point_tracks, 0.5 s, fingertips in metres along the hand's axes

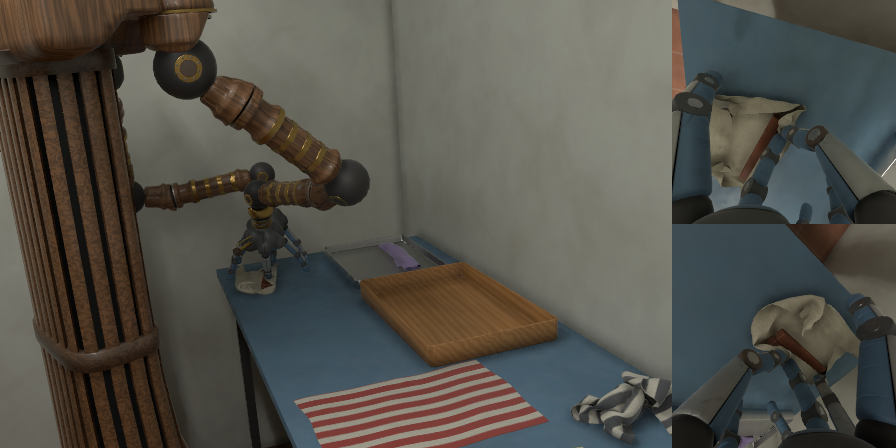R -207 146 2103, 4 82 57, -12 -57 82, 0, tips 0 -10 179, 116 0 177, 0 10 180, -116 0 177. L -209 118 2230, 8 96 26, 25 -27 93, 0, tips 0 9 180, 116 0 177, 0 -9 180, -117 0 176. Base. Camera 725, -8 -96 -26
0: (263.4, 239.1, 2.034)
1: (267.5, 272.8, 2.095)
2: (267.3, 268.7, 2.111)
3 thumb: (0.000, -0.010, 0.179)
4 index: (0.116, 0.000, 0.177)
5 middle: (0.000, 0.010, 0.180)
6 ring: (-0.116, 0.000, 0.177)
10: (266.5, 223.7, 2.199)
11: (271.5, 258.3, 2.239)
12: (269.3, 260.3, 2.221)
13 thumb: (0.000, 0.009, 0.180)
14 index: (0.116, 0.000, 0.177)
15 middle: (0.000, -0.009, 0.180)
16 ring: (-0.117, 0.000, 0.176)
base: (0.000, 0.000, 0.000)

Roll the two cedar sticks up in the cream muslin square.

0: (259.5, 243.2, 2.036)
1: (263.7, 276.6, 2.097)
2: (263.5, 272.5, 2.113)
3 thumb: (0.000, 0.012, 0.165)
5 middle: (0.000, -0.022, 0.157)
6 ring: (-0.116, 0.000, 0.176)
10: (264.0, 225.8, 2.201)
11: (269.0, 260.4, 2.241)
12: (267.0, 262.4, 2.222)
13 thumb: (0.000, -0.013, 0.165)
15 middle: (0.000, 0.024, 0.157)
16 ring: (-0.116, 0.000, 0.177)
